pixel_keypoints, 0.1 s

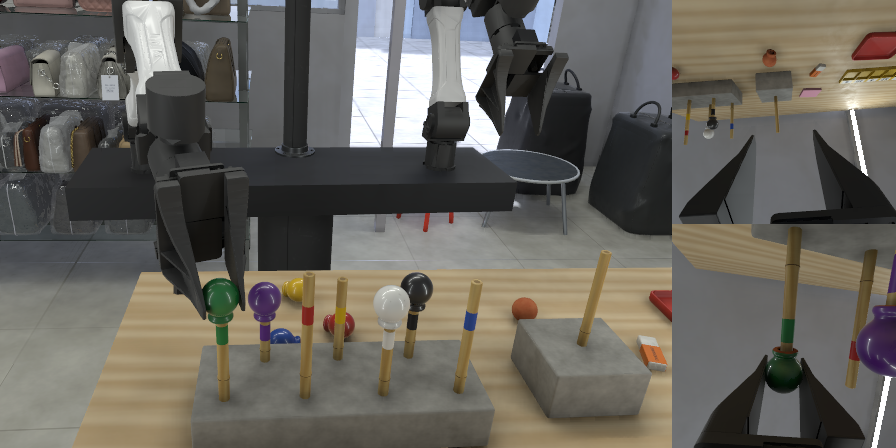R -104 71 529, 41 58 -71, 91 -16 39, 33. L 280 -148 897, 9 88 -47, 99 -1 16, 58. Camera 1252, 5 -91 -41

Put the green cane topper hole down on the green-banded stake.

R355501500342628491426602509 L663268500703356500656355500
